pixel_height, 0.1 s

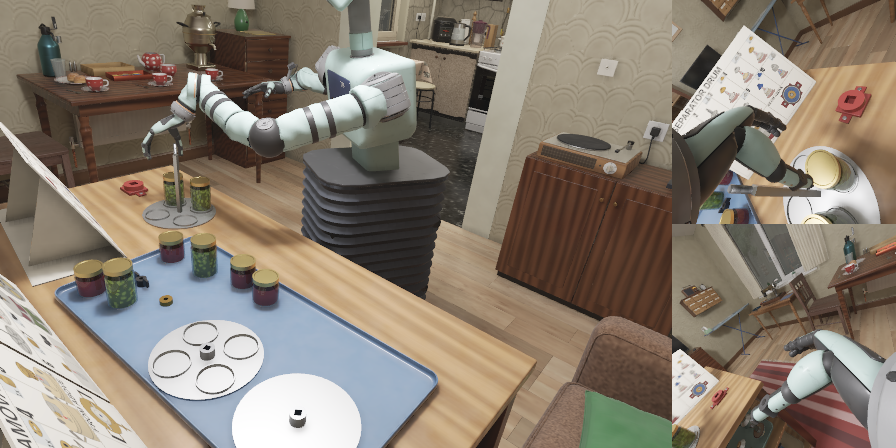R -263 384 1736, -46 29 -84, -85 11 51, 81, tips 13 -10 103, 18 89 104, 3 90 105. L -434 449 1230, -1 100 1, 90 0 44, 70, tips 13 2 105, 18 -81 105, 3 -81 106. Base. Camera 607, 4 45 89, 100 -8 0

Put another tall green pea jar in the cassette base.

R255094223500500500500 L150152168506493503501t500500500i500500500m500500500 B500500500
